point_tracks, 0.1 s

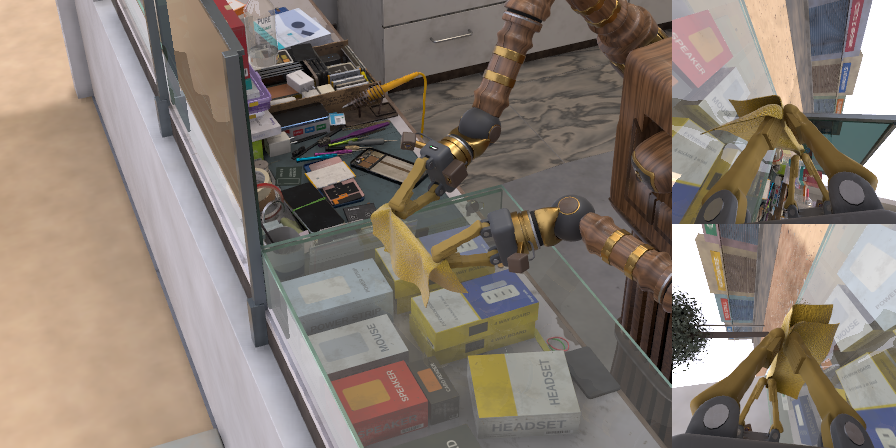R 107 -28 1859, -67 66 -33, 33 67 67, 2. L 164 51 1751, -94 29 17, -33 -67 -67, 1. Camera 1365, -5 -79 -61
0: (445.8, 159.8, 1.899)
1: (397.5, 201.8, 1.852)
2: (401.3, 210.7, 1.866)
10: (514.5, 233.8, 1.731)
11: (438.3, 251.5, 1.744)
12: (441.9, 260.3, 1.758)

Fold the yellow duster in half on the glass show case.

0: (445.7, 159.9, 1.899)
1: (397.7, 202.1, 1.852)
2: (401.2, 210.3, 1.866)
10: (514.5, 233.7, 1.731)
11: (438.4, 251.8, 1.744)
12: (441.8, 260.1, 1.758)
